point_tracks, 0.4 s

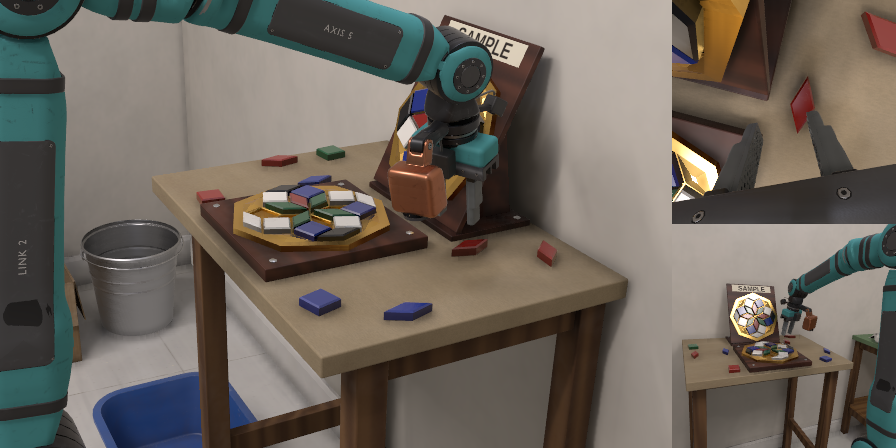R 171 -20 1348, 10 83 54, 81 25 -53, 42. Camera 579, 1 -92 -40
0: (453.1, 134.4, 1.283)
1: (436.7, 203.9, 1.365)
2: (475.2, 214.5, 1.332)

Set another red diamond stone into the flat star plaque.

0: (473.2, 139.0, 1.289)
1: (451.4, 211.7, 1.363)
2: (490.7, 222.2, 1.330)
